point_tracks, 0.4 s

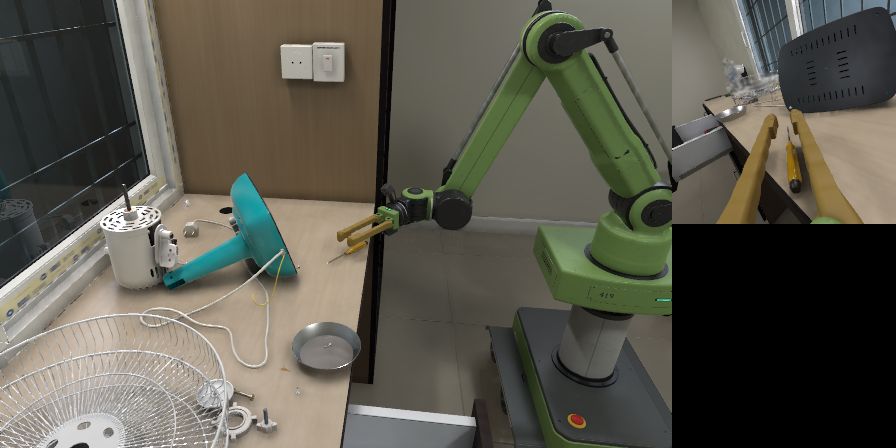R 29 33 1142, -73 33 -60, -69 -31 66, 19. Camera 606, 0 -89 -46
0: (380.2, 220.2, 1.214)
1: (352.8, 239.2, 1.129)
2: (341.4, 233.9, 1.155)

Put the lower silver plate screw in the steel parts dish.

0: (380.4, 216.9, 1.167)
1: (346.2, 239.3, 1.100)
2: (337.8, 235.9, 1.129)
